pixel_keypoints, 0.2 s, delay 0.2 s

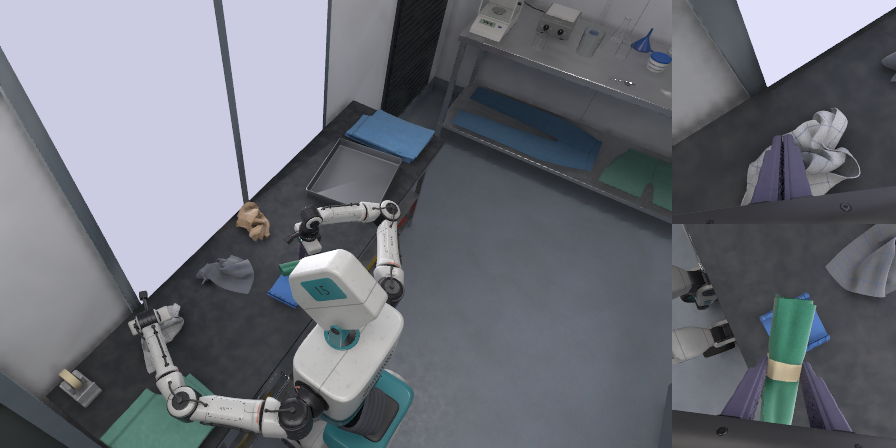R -119 147 1742, -14 65 74, -45 -71 54, 44. L -661 349 1698, -30 19 93, 86 -37 36, 3. Base. Camera 1639, 6 -62 -78

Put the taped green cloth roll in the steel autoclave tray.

R470527500470565501465550498 L315641488319639488316641490 B500500500
